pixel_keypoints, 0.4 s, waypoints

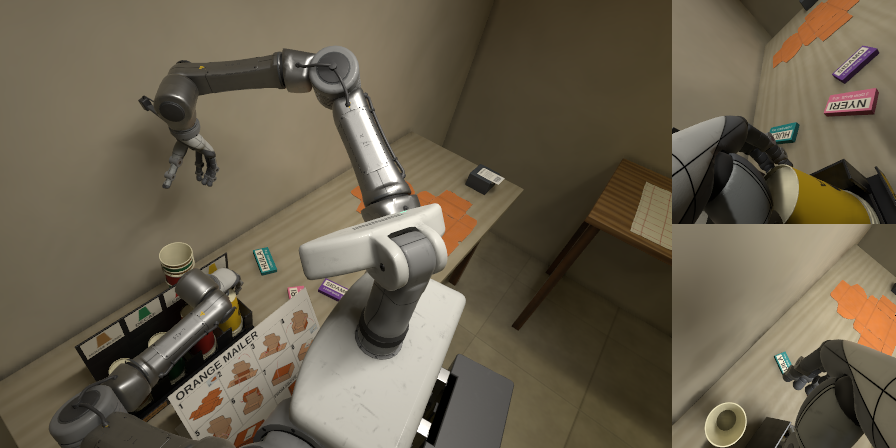R -378 -110 1011, -40 85 36, 43 -18 89, 104, tips 9 -10 133, 25 112 135, 6 112 136, -11 113 132. L -321 218 1186, -24 62 75, -43 63 -65, 61, tips 12 -10 134, 26 -87 136, 7 -88 136, -11 -45 62. Base. Camera 1164, 12 -72 -69

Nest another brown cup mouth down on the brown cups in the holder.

R362367500t500500500i500500500m500500500r500500500 L393553446380607444401569456t499506500i499490500m500490500r500502509 B500500500
